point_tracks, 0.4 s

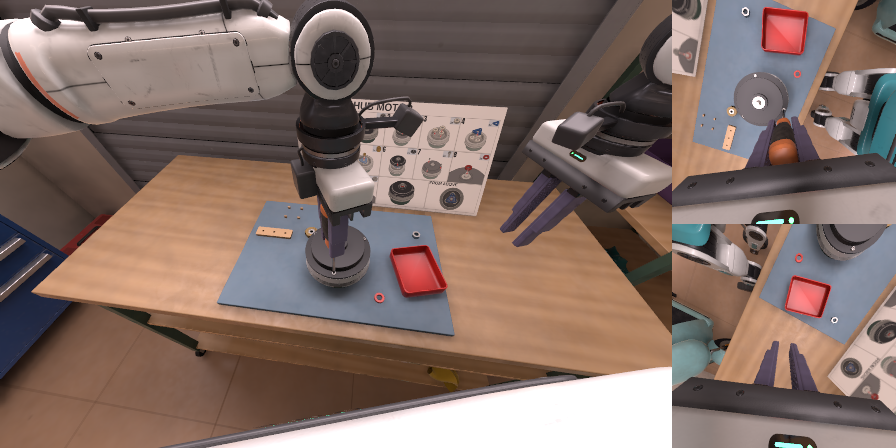R 311 15 385, -1 66 75, -22 -74 64, 20. L -6 28 376, 0 65 76, 36 71 -61, 29. Base. Head -8 49. Camera 510, 0 -66 -75
0: (572.2, 174.1, 0.294)
1: (525.0, 240.8, 0.372)
2: (507.8, 223.0, 0.397)
10: (330.7, 184.0, 0.285)
11: (336.8, 251.3, 0.361)
12: (326.6, 229.4, 0.391)
base: (0.000, 0.000, 0.000)
head: (-0.143, 0.855)

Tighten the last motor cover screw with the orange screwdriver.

0: (572.3, 174.0, 0.294)
1: (525.0, 240.7, 0.372)
2: (507.8, 222.9, 0.397)
10: (330.0, 183.8, 0.287)
11: (328.5, 243.8, 0.372)
12: (334.2, 235.3, 0.384)
